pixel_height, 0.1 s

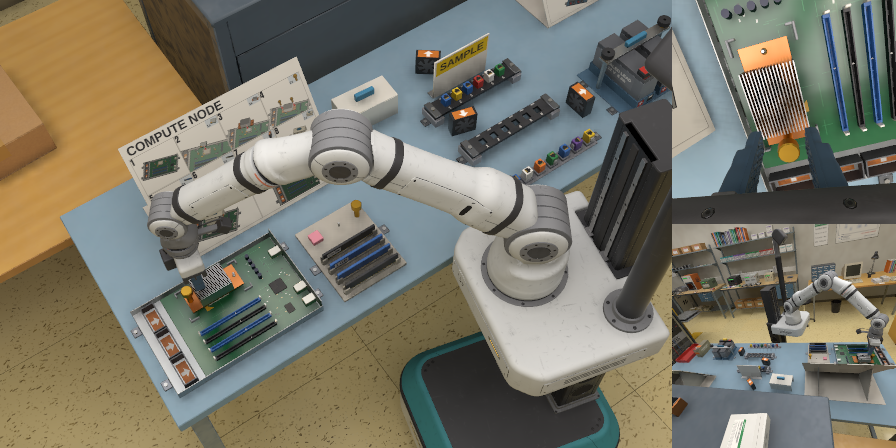R -375 1451 812, 1 100 0, 39 -1 -92, 36. Base. Camera 1558, -5 84 54, 100 6 0

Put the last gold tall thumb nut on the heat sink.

R218262107499460499500 B500500500
